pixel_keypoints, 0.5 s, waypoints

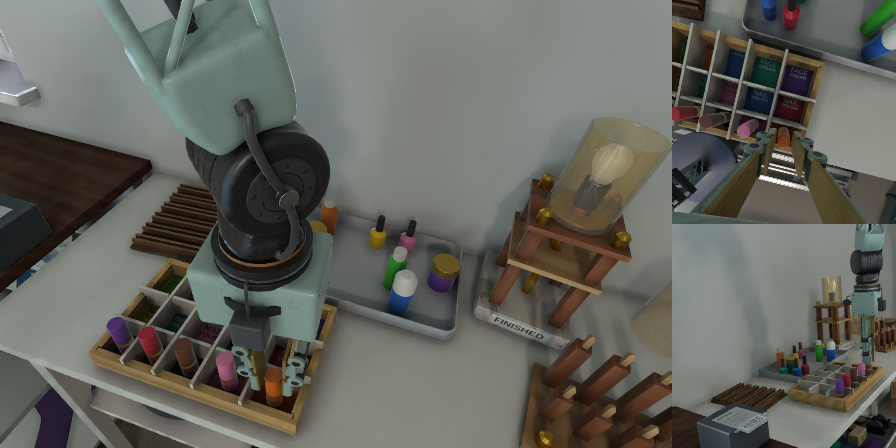R -84 202 514, -7 74 67, 98 16 -7, 31. Base. Camera 589, 9 -74 -67

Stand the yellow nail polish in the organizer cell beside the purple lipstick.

R442591452426672460464682460 B500500500
